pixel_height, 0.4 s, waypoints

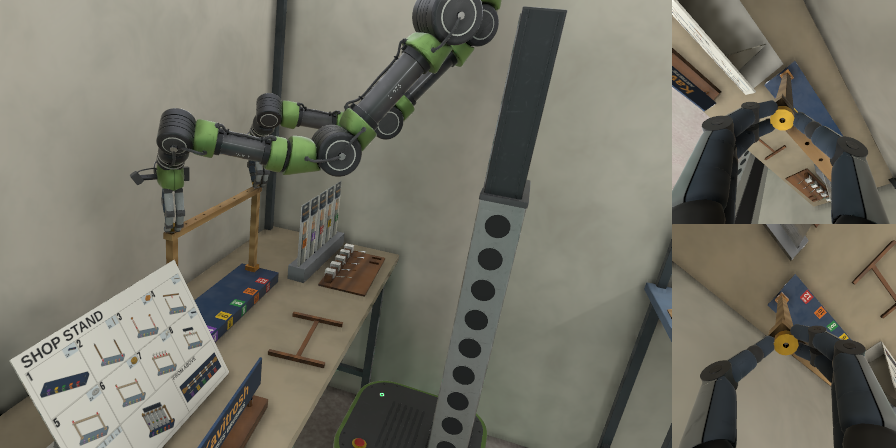R -199 460 1509, 2 100 -3, 51 -4 -86, 17, tips 0 -17 145, 12 16 146, -12 18 146. L -338 459 1105, 2 100 -4, -48 4 87, 16, tips 0 17 144, 12 -15 146, -12 -16 146. Base. Camera 794, 4 36 93, 99 -10 0

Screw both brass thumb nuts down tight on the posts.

R256180334501573500499t500499500i500501500m500501500 L171222335501576500498t500501500i500499500m500499500 B500500500
